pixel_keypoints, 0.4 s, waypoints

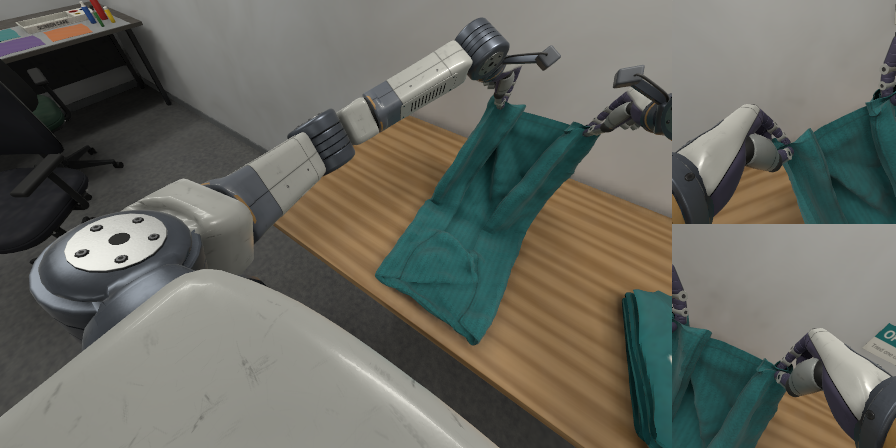R 547 -204 540, 0 19 98, 58 -80 16, 0, tips 15 39 123, 17 52 124, 7 45 63, -10 43 56, -22 42 51. L 400 -295 608, 40 45 80, -58 80 -16, 0, tips 15 -39 123, 16 -55 125, 7 -46 62, -10 -43 56, -22 -42 51. Base. Head 39 54. Camera 609, 0 -58 -81

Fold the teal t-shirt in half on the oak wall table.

R826296489752362491756351491t505534482i507469481r500500500l500500500 L672241491662321492666312492t502484494i503515494m500500500r499499499l500500500 B500500500
